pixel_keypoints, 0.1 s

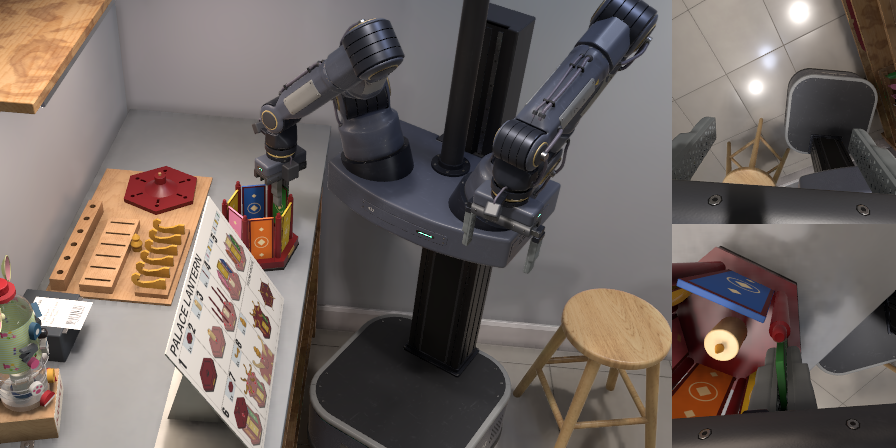R -125 -56 1969, -5 78 62, 75 -38 54, 4. L 286 48 1551, -5 78 62, -82 -39 43, 110. Base. Camera 1292, 5 -78 -62

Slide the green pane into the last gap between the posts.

R444396500440464501447460499 L671458500628517500693561500
